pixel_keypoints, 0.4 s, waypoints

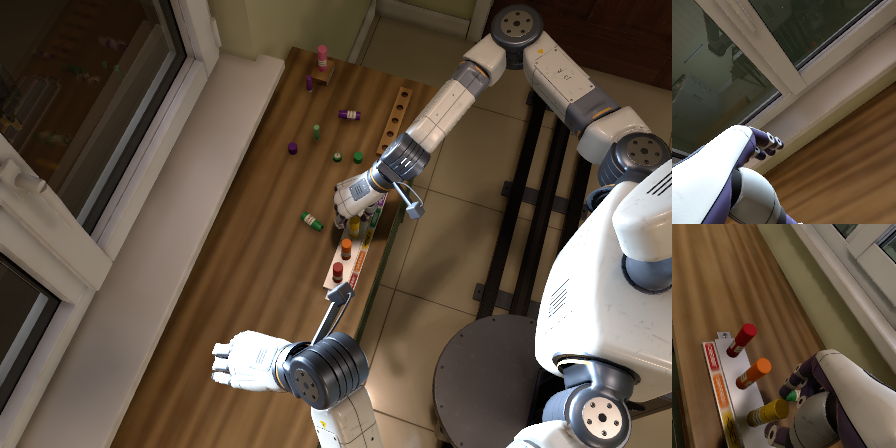R 37 -7 1421, -2 39 92, -94 32 -15, 20, tips 15 23 124, 15 70 126, 7 44 67, -10 42 59, -22 41 54. L -103 205 971, -1 40 92, 94 30 -13, 96, tips 15 12 123, 21 -106 124, 4 -106 125, -13 -107 122, -28 -104 102. Base. Camera 2144, 1 -40 -92

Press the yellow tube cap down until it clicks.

R521453507531497500511504500t500495500i500505500m500500506r500500505l500499504 L421679500 B500501500
